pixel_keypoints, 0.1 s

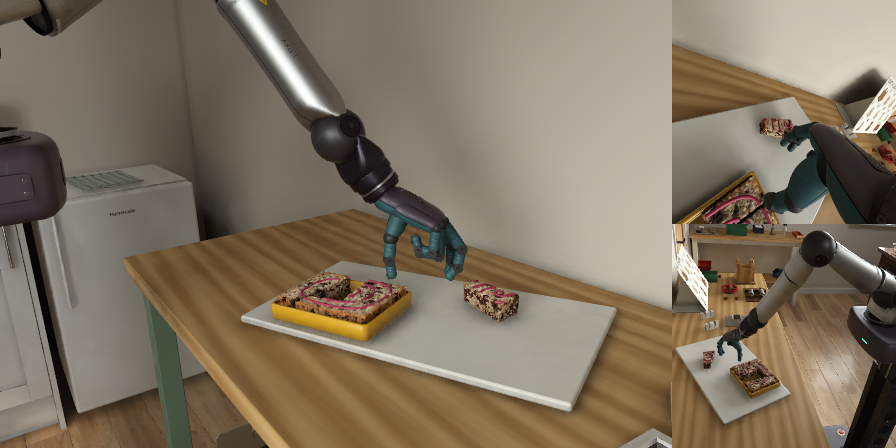R 127 69 849, 5 96 26, 100 -2 -9, 70, tips 15 4 125, 23 89 125, 6 89 125, -10 41 66, -21 39 59. Camera 386, -6 -96 -27

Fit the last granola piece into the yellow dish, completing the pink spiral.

R616445500590568485642556517t500501500i500500500m500500500r500500500l500500500
